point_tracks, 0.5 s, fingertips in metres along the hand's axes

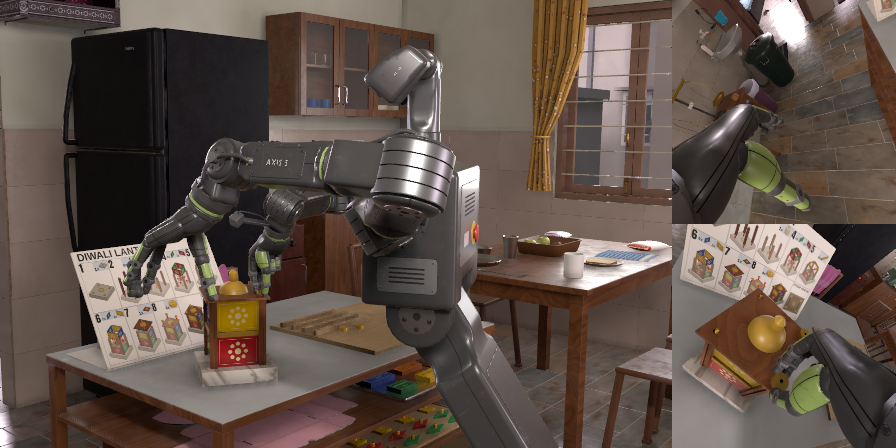R -170 146 1746, -2 99 11, -42 -11 90, 17, tips 14 25 124, 24 56 126, 7 59 126, -10 42 57, -21 41 52. L -242 101 1174, -1 99 13, 95 5 -31, 96, tips 15 12 123, 21 -106 124, 4 -106 125, -13 -107 122, -28 -104 102. Base. Camera 574, 1 -99 -12
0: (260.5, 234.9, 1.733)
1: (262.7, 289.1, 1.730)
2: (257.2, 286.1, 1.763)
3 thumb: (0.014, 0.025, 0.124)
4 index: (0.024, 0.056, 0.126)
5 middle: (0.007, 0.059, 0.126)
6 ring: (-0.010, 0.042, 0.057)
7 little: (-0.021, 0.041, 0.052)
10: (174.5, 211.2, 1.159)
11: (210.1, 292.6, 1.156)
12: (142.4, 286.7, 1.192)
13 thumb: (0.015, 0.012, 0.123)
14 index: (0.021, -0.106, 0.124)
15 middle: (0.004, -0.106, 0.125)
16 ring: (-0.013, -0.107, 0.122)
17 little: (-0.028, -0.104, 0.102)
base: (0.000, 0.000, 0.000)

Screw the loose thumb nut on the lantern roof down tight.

0: (260.2, 235.0, 1.731)
1: (258.5, 288.5, 1.736)
2: (262.2, 286.6, 1.756)
3 thumb: (0.018, 0.038, 0.121)
4 index: (0.022, 0.047, 0.122)
5 middle: (0.006, 0.052, 0.123)
6 ring: (-0.010, 0.043, 0.056)
7 little: (-0.021, 0.042, 0.051)
10: (174.5, 211.5, 1.157)
11: (210.1, 293.0, 1.155)
12: (142.4, 287.1, 1.191)
